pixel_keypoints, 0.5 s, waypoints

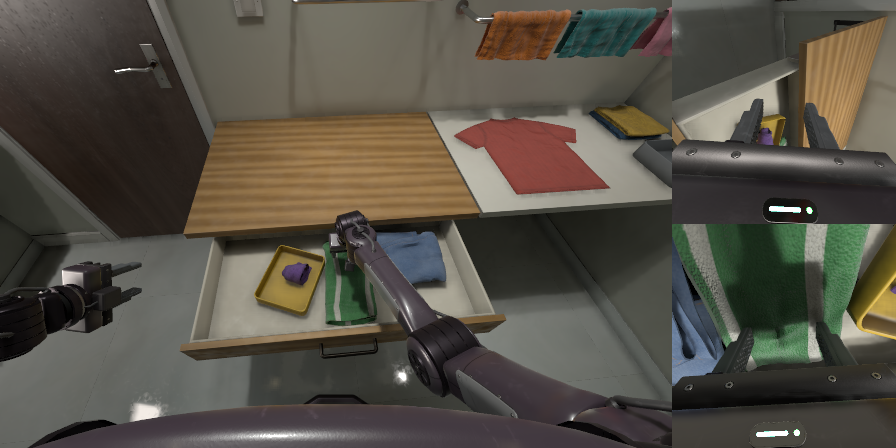R 34 94 882, -2 43 90, -100 6 -5, 70. L -426 115 576, 8 -12 99, 8 -99 -13, 45. Base. Head 0 52. Camera 1444, 0 -61 -79

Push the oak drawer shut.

R512519489523540490496543490 L240614500 B500500500 E500500
